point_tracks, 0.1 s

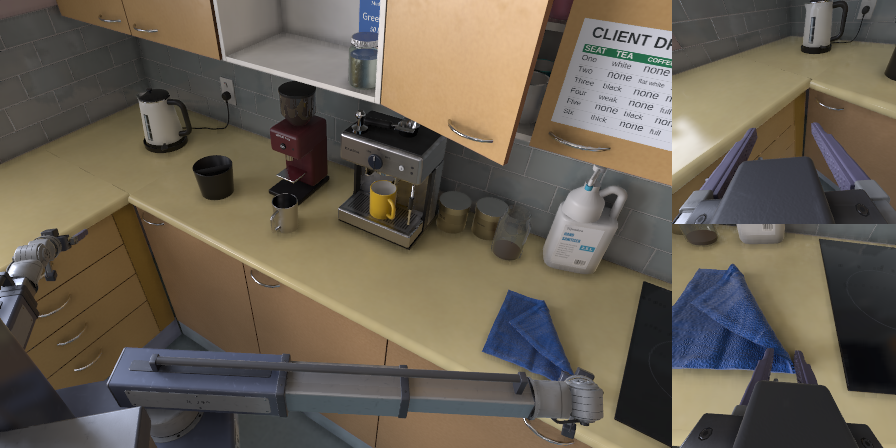R 560 366 1071, 40 14 90, 83 35 -43, 30. L -810 32 1383, -18 -21 96, 98 -13 15, 80. Camera 1906, 0 -76 -65
0: (578.1, 388.5, 0.962)
1: (563.0, 373.8, 1.081)
2: (585.4, 384.4, 1.060)
10: (50.9, 243.7, 1.268)
11: (85.2, 231.4, 1.391)
12: (49.9, 235.7, 1.376)

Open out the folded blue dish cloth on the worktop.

0: (577.2, 389.3, 0.959)
1: (563.5, 373.7, 1.077)
2: (585.9, 384.6, 1.055)
10: (50.9, 243.7, 1.268)
11: (85.1, 231.4, 1.391)
12: (49.9, 235.8, 1.376)
